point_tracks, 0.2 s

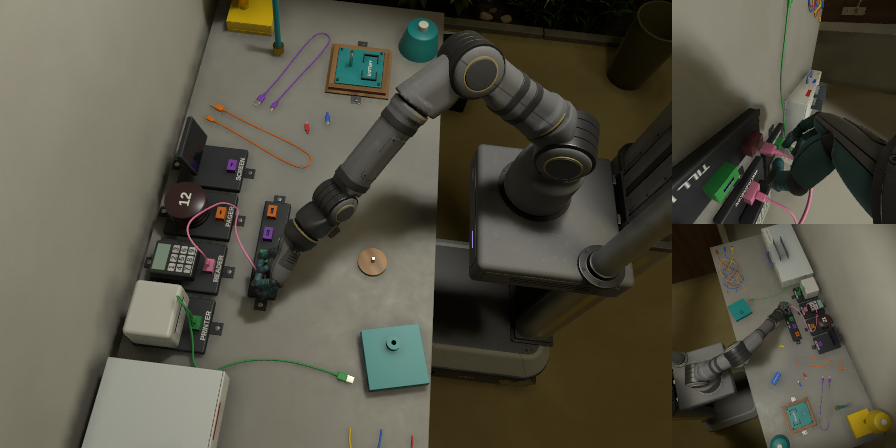R -154 94 1048, -79 19 59, -12 89 -44, 9, tips 14 24 91, 15 55 92, 5 37 61. Base. Camera 1047, 4 -44 -90
0: (300.9, 264.3, 0.978)
1: (254.2, 266.2, 1.055)
2: (251.4, 280.9, 1.042)
3: (0.014, 0.024, 0.091)
4: (0.015, 0.055, 0.092)
5: (0.005, 0.037, 0.061)
base: (0.000, 0.000, 0.000)

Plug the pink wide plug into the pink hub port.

0: (300.9, 264.2, 0.978)
1: (253.9, 267.9, 1.054)
2: (251.7, 279.1, 1.044)
3: (0.014, 0.029, 0.091)
4: (0.015, 0.050, 0.092)
5: (0.005, 0.037, 0.062)
